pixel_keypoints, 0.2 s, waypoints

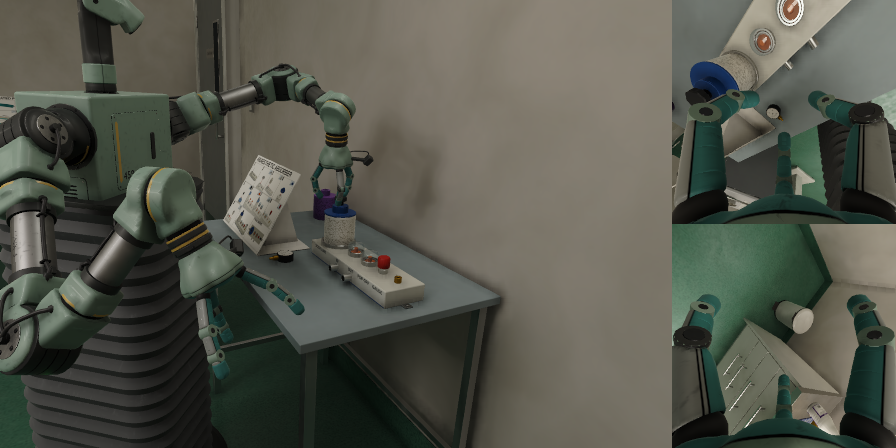R -129 165 674, 48 86 15, 59 -19 -79, 142, tips 0 -82 147, 71 41 147, -71 41 147. L -4 -80 1285, -4 89 45, 27 44 -86, 64, tips 0 40 147, 34 -20 146, -35 -20 147. Base. Camera 547, 5 -96 -29

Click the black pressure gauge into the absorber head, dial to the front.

R370557506391660505439659506t500500500i500500500m500500500 L499395505502465501493447507t500500499i500500500m499500499 B499502499
